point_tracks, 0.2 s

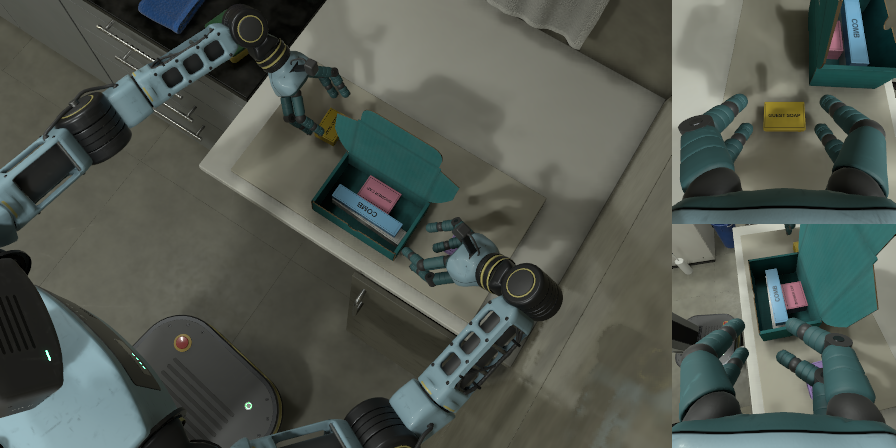R 164 28 1128, -52 -32 79, 71 -68 20, 42, tips 19 -48 131, 19 10 131, -19 -1 125, -19 -51 131. L -20 -215 1264, 61 56 56, -52 82 -25, 74, tips 18 45 131, 19 -46 131, -19 -45 131, -19 45 131. Base. Camera 2045, 0 -29 -96
0: (481.8, 265.5, 1.033)
1: (419.6, 251.9, 1.122)
2: (444.6, 227.0, 1.134)
3: (0.019, -0.048, 0.131)
4: (0.019, 0.010, 0.131)
5: (-0.019, -0.001, 0.125)
6: (-0.019, -0.051, 0.131)
10: (282.6, 65.6, 1.197)
11: (311.2, 129.0, 1.253)
12: (337.3, 90.2, 1.276)
13: (0.018, 0.045, 0.131)
14: (0.019, -0.046, 0.131)
15: (-0.019, -0.045, 0.131)
16: (-0.019, 0.045, 0.131)
base: (0.000, 0.000, 0.000)

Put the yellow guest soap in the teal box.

0: (481.7, 265.4, 1.033)
1: (419.7, 251.8, 1.122)
2: (444.4, 227.0, 1.134)
4: (0.019, 0.009, 0.131)
10: (282.6, 66.1, 1.197)
11: (311.1, 129.5, 1.253)
12: (337.3, 90.6, 1.276)
